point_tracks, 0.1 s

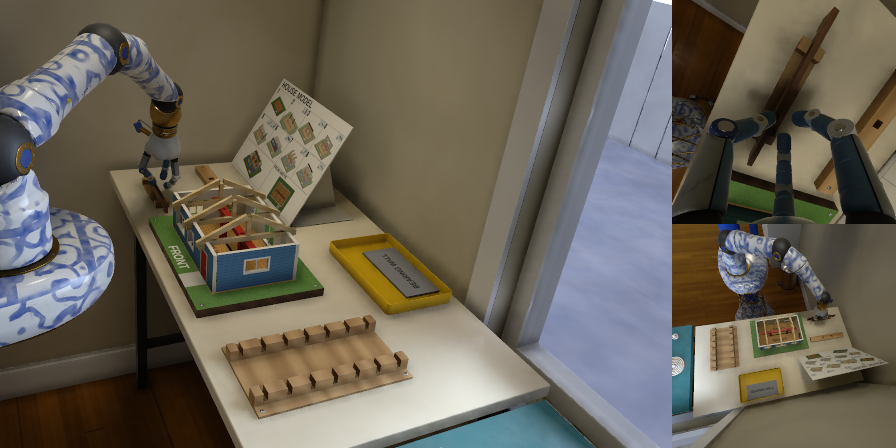R -453 -115 1693, -22 74 64, 88 -12 45, 23, tips 0 -19 147, 17 9 146, -17 10 146. Base. Camera 764, 13 -88 -46
0: (162.8, 140.7, 1.616)
1: (152.0, 179.4, 1.683)
2: (168.4, 177.9, 1.702)
3: (0.000, -0.019, 0.147)
4: (0.017, 0.009, 0.146)
5: (-0.017, 0.010, 0.146)
base: (0.000, 0.000, 0.000)

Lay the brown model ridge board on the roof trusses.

0: (162.2, 143.3, 1.619)
1: (150.8, 181.3, 1.687)
2: (167.5, 179.8, 1.706)
4: (0.016, 0.010, 0.146)
5: (-0.016, 0.010, 0.147)
